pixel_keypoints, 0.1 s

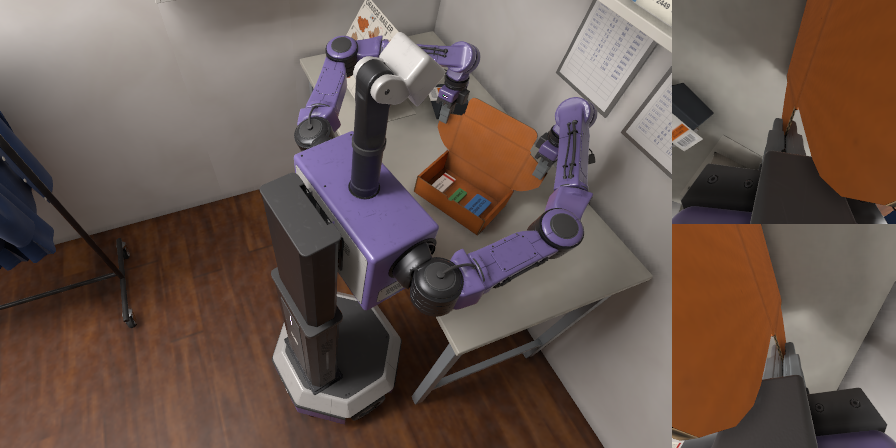R 586 -148 1190, -2 58 82, 75 -53 39, 6. L 347 -340 1320, -2 58 82, -64 62 -46, 6. Base. Camera 1086, 1 -57 -82

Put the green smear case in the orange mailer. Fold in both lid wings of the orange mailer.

R714381493693427497698426492 L614299490604349493605344490 B500500500
